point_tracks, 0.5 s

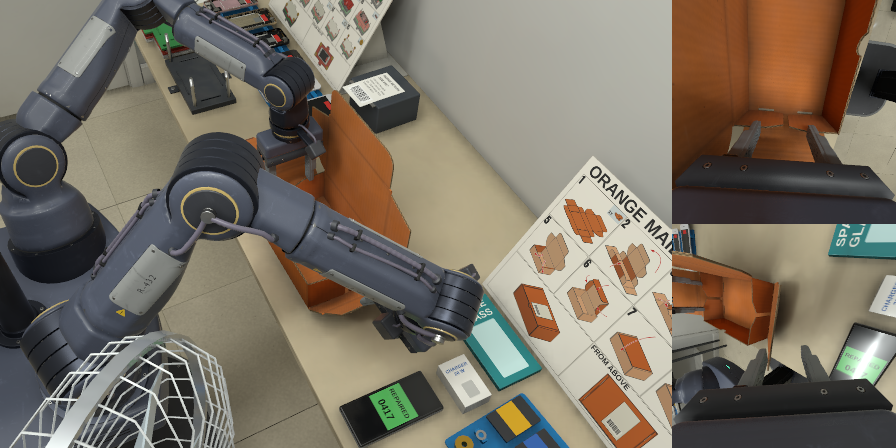R 67 138 1006, -32 18 93, 59 81 4, 48. L -85 -84 1249, -3 65 76, -88 34 -33, 66. Base. Camera 977, 3 -65 -76
0: (412.4, 309.1, 0.894)
1: (365.7, 295.8, 1.004)
2: (391.6, 331.5, 1.007)
10: (288.8, 130.4, 1.158)
11: (269.6, 185.8, 1.235)
12: (310.5, 171.2, 1.263)
base: (0.000, 0.000, 0.000)

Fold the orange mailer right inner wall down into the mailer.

0: (421.9, 332.7, 0.937)
1: (380.4, 306.2, 1.048)
2: (394.9, 345.7, 1.052)
10: (288.8, 132.5, 1.161)
11: (269.5, 187.7, 1.238)
12: (310.6, 173.2, 1.266)
